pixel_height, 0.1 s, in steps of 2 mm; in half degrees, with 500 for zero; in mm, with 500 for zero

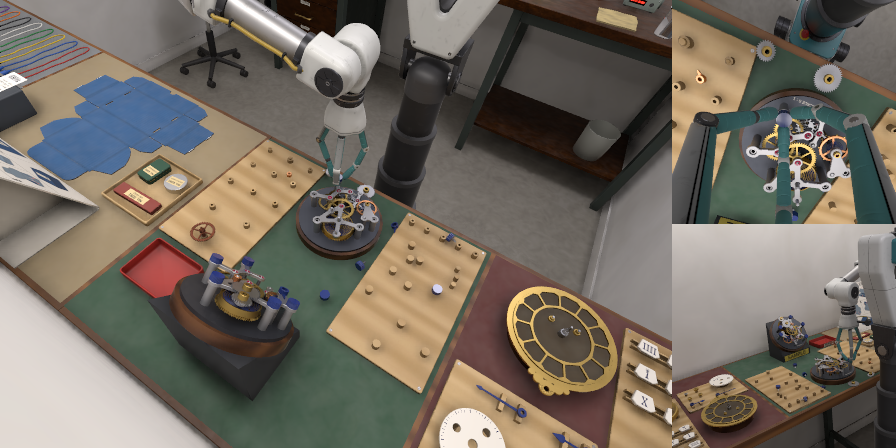R 54 609 607, 0 100 0, 77 0 -64, 18, tips 0 -15 199, 13 8 200, -13 7 200. Camera 1547, 6 79 61, 100 -8 0

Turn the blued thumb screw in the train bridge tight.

R337175469500500500482t500519493i475485488m525486488
